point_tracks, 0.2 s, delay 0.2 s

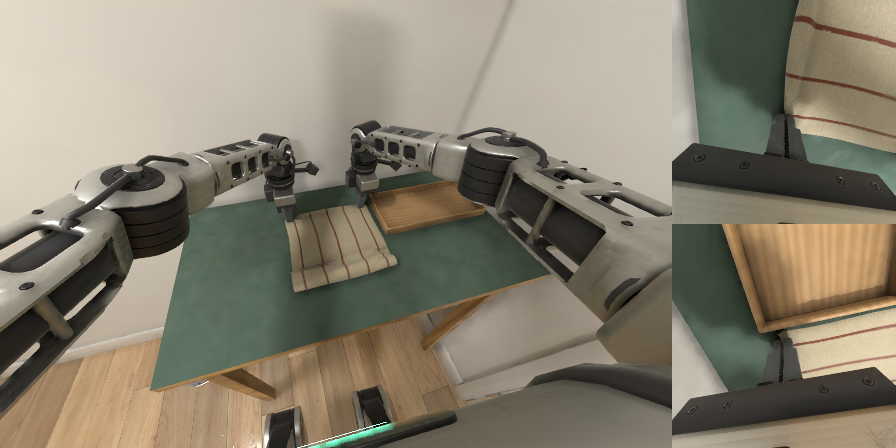R 73 -64 678, 1 67 74, 26 71 -65, 2. L -133 -20 639, 0 67 74, 27 71 -65, 2. Base. Head -12 48. Camera 474, 0 -67 -74
0: (362.4, 168.0, 0.589)
1: (357.8, 199.5, 0.685)
2: (360.2, 204.3, 0.671)
10: (280.7, 181.8, 0.550)
11: (288.8, 218.5, 0.632)
12: (287.8, 213.1, 0.646)
base: (0.000, 0.000, 0.000)
head: (-0.209, 0.839)

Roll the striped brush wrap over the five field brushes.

0: (364.2, 163.7, 0.571)
1: (359.3, 196.8, 0.666)
2: (361.7, 201.3, 0.653)
10: (279.6, 177.4, 0.532)
11: (288.0, 215.5, 0.615)
12: (287.1, 210.6, 0.628)
